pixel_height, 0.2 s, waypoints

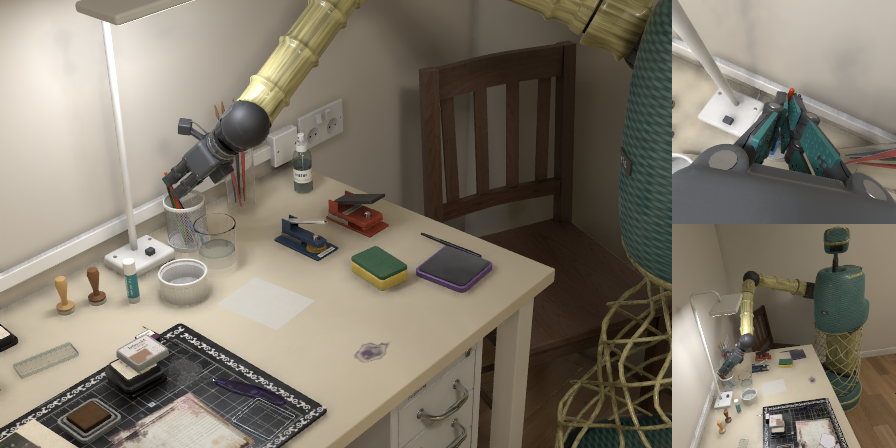R -332 940 1759, -64 69 34, 52 7 85, 5. Camera 1073, -1 51 86, 100 3 0

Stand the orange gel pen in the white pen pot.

R177183132501500500512
